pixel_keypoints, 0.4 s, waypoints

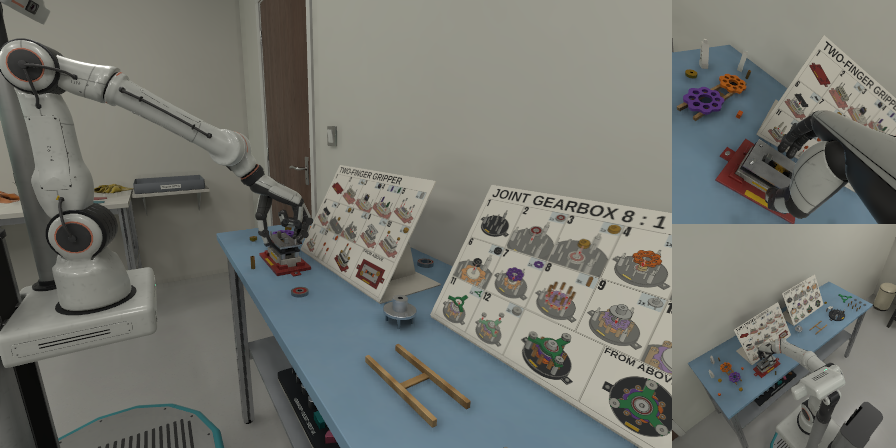R -154 39 1039, 0 96 26, 90 -11 42, 66, tips 21 23 177, 33 110 178, 9 110 178, -14 57 91, -31 57 82. Base. Camera 387, -1 -96 -26

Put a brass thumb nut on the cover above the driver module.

R445455499434518501459514497t500499500i501500500m500500500r500500503l501499503 B500500500
